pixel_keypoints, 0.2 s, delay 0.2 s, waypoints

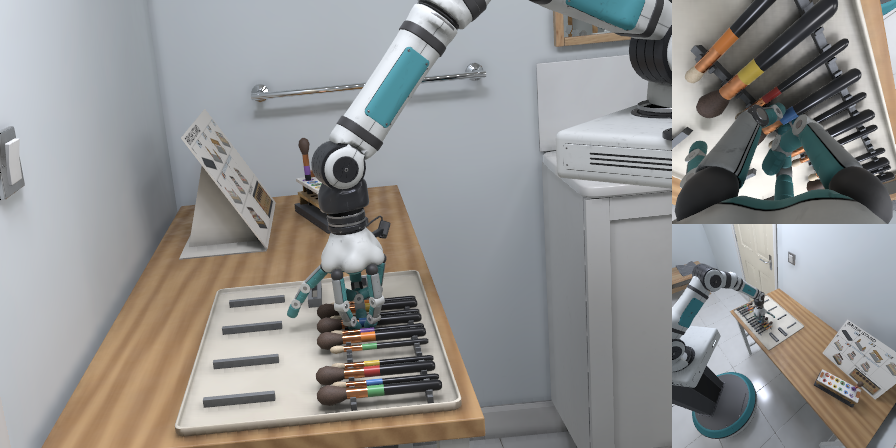R 41 150 1501, 15 95 27, 2 27 -96, 16, tips 0 -11 149, -20 7 94, 10 16 149, -10 15 149, -110 -36 130. Base. Camera 571, -10 -96 -26

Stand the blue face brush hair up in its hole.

R513511502523614498524621507t500509496i500500500m499497499r500496499l499499499 B501500500
